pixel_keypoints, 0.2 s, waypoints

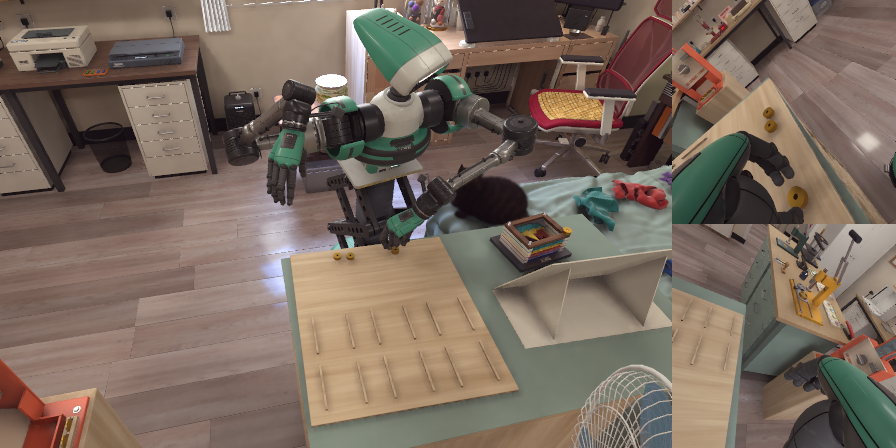R -101 -93 1039, 0 75 66, -27 64 -72, 96, tips 15 -12 123, 21 106 124, 4 106 125, -13 107 122, -28 104 102. L 182 58 1264, 1 75 66, 99 -11 12, 30, tips 15 -24 124, 23 -69 126, 6 -69 126, -10 -40 66, -21 -39 60. Base. Camera 925, 0 -75 -66

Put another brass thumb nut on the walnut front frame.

R455380500t500500500 L562486503565530503552532504t500500500i500500500m500499500r500500500l500500500 B500500500
